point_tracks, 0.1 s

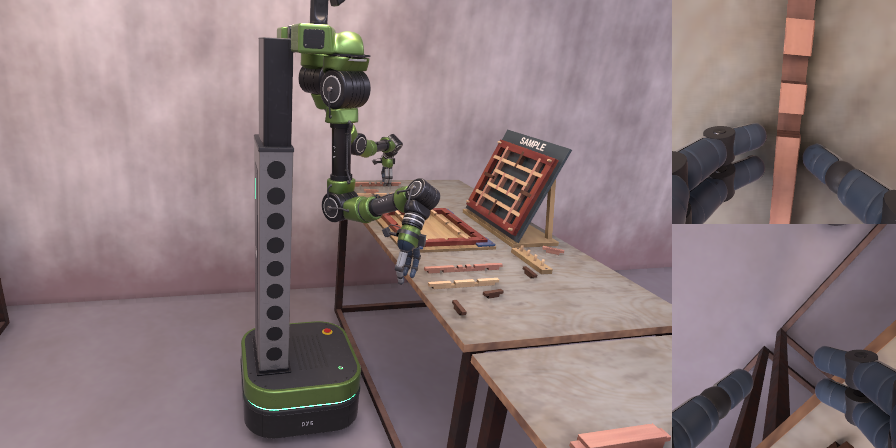R 198 147 1380, -5 94 34, 50 -27 82, 39, tips 0 -29 145, 12 27 147, -12 27 147. L 265 -223 2585, -5 94 34, -21 -35 91, 23, tips 0 21 145, 12 -20 146, -12 -19 146. Base. Camera 677, 5 -94 -34
0: (408.6, 235.3, 1.339)
1: (400.2, 278.0, 1.356)
2: (408.1, 270.5, 1.404)
3: (0.000, -0.029, 0.145)
4: (0.012, 0.027, 0.147)
5: (-0.012, 0.027, 0.147)
10: (386.3, 159.5, 2.544)
11: (383.2, 180.4, 2.605)
12: (385.6, 182.6, 2.565)
13: (0.000, 0.021, 0.145)
14: (0.012, -0.020, 0.146)
15: (-0.012, -0.019, 0.146)
base: (0.000, 0.000, 0.000)

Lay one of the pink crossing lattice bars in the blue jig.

0: (408.7, 235.3, 1.338)
1: (400.2, 278.0, 1.356)
2: (408.1, 270.6, 1.404)
10: (386.3, 159.9, 2.545)
11: (383.2, 180.8, 2.606)
12: (385.6, 183.0, 2.567)
15: (-0.012, -0.020, 0.146)
